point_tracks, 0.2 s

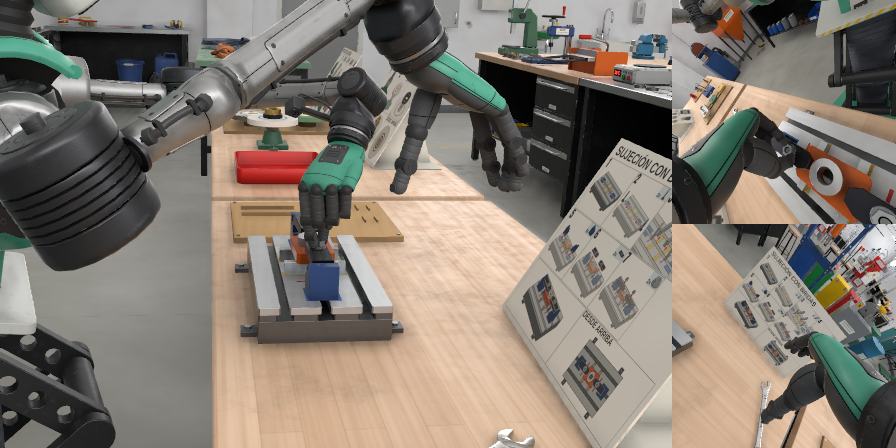R 117 -46 833, -4 96 28, 92 -7 39, 96, tips 15 -12 123, 21 106 124, 4 106 125, -13 107 122, -28 104 102. L -25 19 1151, -4 96 27, 41 -23 88, 5, tips 15 -33 124, 16 -61 126, 7 -45 62, -10 -43 56, -22 -42 51. Base. Camera 437, 4 -96 -27
0: (459.6, 59.5, 0.799)
1: (399.5, 181.6, 0.810)
2: (497.2, 175.6, 0.856)
3: (0.015, -0.012, 0.123)
4: (0.021, 0.106, 0.124)
5: (0.004, 0.106, 0.125)
6: (-0.013, 0.107, 0.122)
7: (-0.028, 0.104, 0.102)
10: (320.1, 152.9, 1.118)
11: (321.1, 234.3, 1.162)
12: (313.6, 238.7, 1.140)
13: (0.015, -0.033, 0.124)
14: (0.016, -0.061, 0.126)
15: (0.007, -0.045, 0.062)
16: (-0.010, -0.043, 0.056)
17: (-0.022, -0.042, 0.051)
base: (0.000, 0.000, 0.000)

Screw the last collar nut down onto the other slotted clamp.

0: (459.6, 59.3, 0.800)
1: (399.5, 181.4, 0.810)
2: (497.2, 175.5, 0.856)
10: (320.4, 152.4, 1.119)
11: (321.2, 233.7, 1.163)
12: (314.0, 238.3, 1.140)
13: (0.015, -0.032, 0.124)
14: (0.016, -0.063, 0.126)
15: (0.007, -0.044, 0.063)
17: (-0.021, -0.041, 0.051)
